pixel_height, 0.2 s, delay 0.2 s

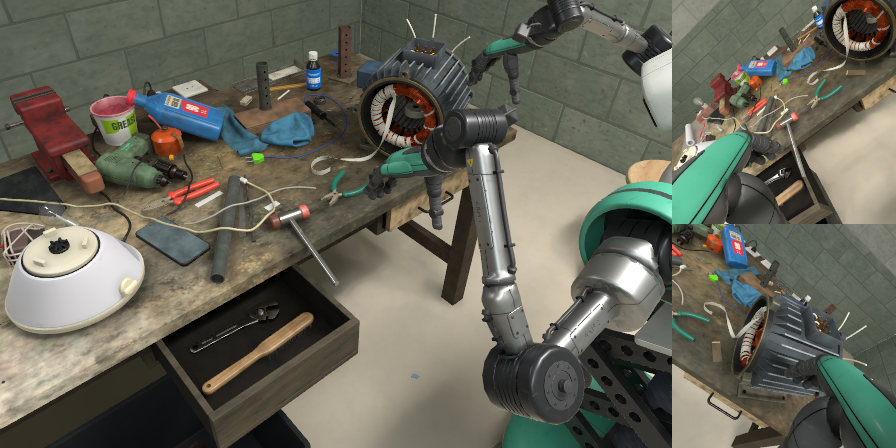R 349 527 1079, 0 100 0, -65 0 76, 96, tips 15 -12 123, 21 106 124, 4 106 125, -13 107 122, -28 104 102. L 125 540 686, 1 100 0, 65 -1 -76, 96, tips 15 12 123, 21 -106 124, 4 -106 125, -13 -107 122, -28 -104 102. Camera 906, 0 65 76, 100 -1 0

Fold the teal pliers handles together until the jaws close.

R492088381500500500500 L407221329
